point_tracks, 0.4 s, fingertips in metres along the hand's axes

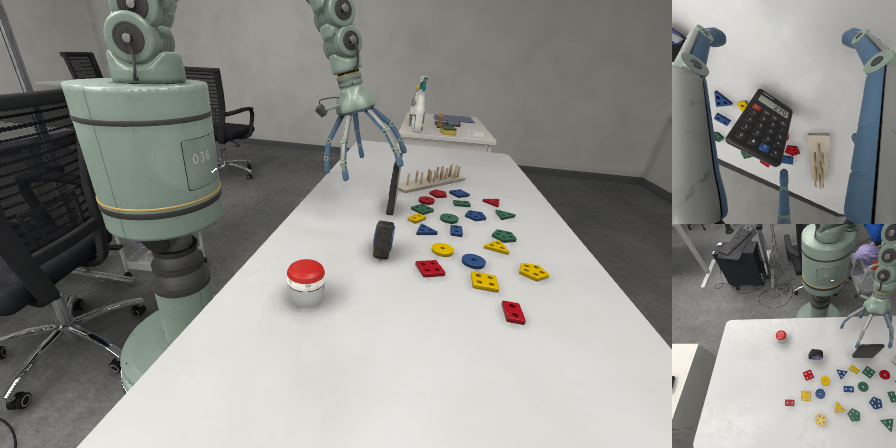R 83 -156 864, 24 90 37, 52 -44 73, 182, tips 0 -111 184, 106 -34 185, 66 90 185, -65 90 185, -106 -34 185. Camera 365, 4 -89 -45
0: (356.9, 117.4, 0.819)
1: (347.6, 176.8, 0.790)
2: (382.8, 152.7, 0.937)
3 thumb: (0.000, -0.111, 0.184)
4 index: (0.106, -0.034, 0.185)
5 middle: (0.066, 0.090, 0.185)
6 ring: (-0.065, 0.090, 0.185)
7 little: (-0.106, -0.034, 0.185)

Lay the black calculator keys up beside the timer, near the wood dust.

0: (355.2, 137.2, 0.842)
1: (346.4, 195.7, 0.813)
2: (380.8, 169.1, 0.960)
3 thumb: (0.000, -0.106, 0.188)
4 index: (0.102, -0.033, 0.187)
5 middle: (0.063, 0.087, 0.187)
6 ring: (-0.064, 0.088, 0.187)
7 little: (-0.102, -0.033, 0.187)
